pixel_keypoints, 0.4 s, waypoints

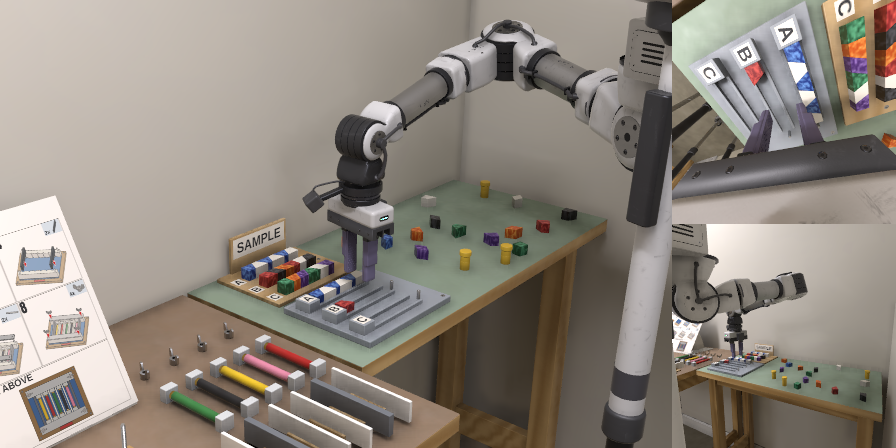R 38 73 1562, 0 92 38, -64 -30 71, 35. Base. Camera 701, 1 -93 -36

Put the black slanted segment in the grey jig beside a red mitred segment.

R556423580560527575549511579 B500500500
